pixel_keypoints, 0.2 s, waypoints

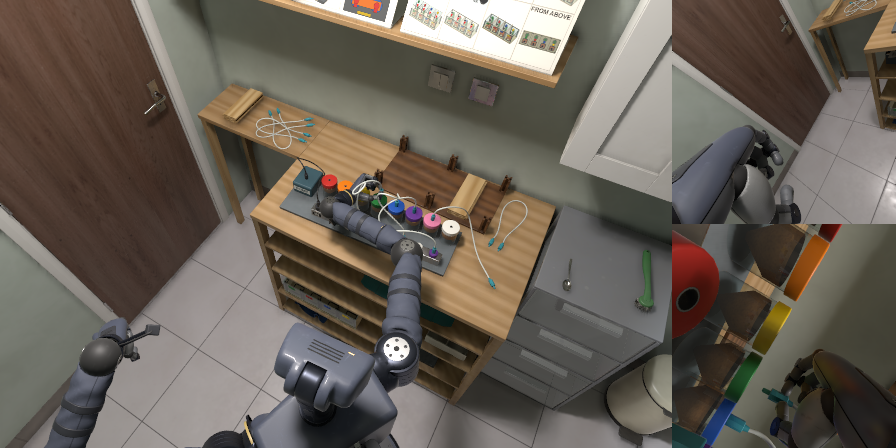R 168 -120 1557, 99 5 14, -4 -82 58, 2, tips 18 34 106, 19 57 108, 7 46 62, -10 43 55, -22 42 50. L -500 297 1089, 2 58 81, 50 70 -51, 15, tips 17 -26 106, 17 -68 108, 7 -44 74, -10 -41 66, -21 -39 60. Base. Camera 2204, -3 -58 -81

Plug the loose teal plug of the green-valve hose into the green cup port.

R511448506545452508544449504t501508496i501491495m500499501r500499501l500500500 L277648500299685501296671498t500500500i499500500m500500500r500500500l500500499 B500500500
